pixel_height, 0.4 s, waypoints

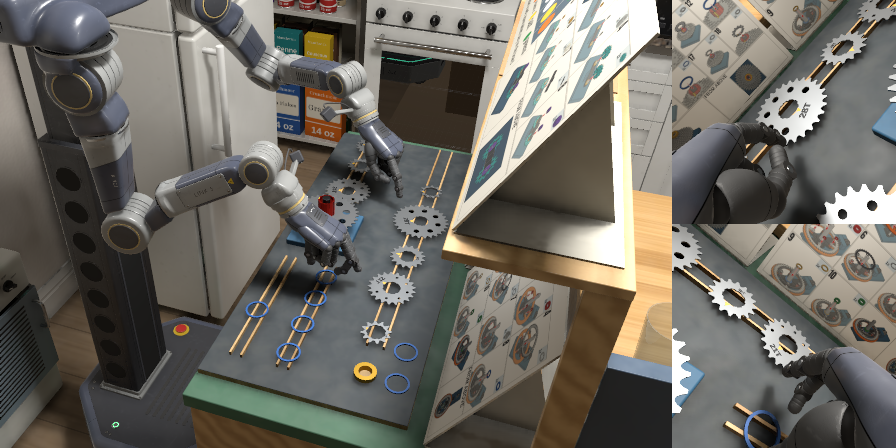R 3 844 984, 2 100 -1, 95 -2 -30, 60, tips 23 15 127, 25 106 124, 5 73 122, -10 38 62, -21 38 56. L 118 850 1276, -1 100 -6, -79 3 61, 0, tips 33 -78 95, 29 -110 121, 5 -40 64, -10 -37 59, -22 -37 55. Base. Camera 899, 2 61 80, 100 -3 0

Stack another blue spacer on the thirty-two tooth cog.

R325263055500500500536t492473496i499500500m502534503r500501503l500501503 Lt500499500i500500499m500500500r500500500l499500501 B500500500
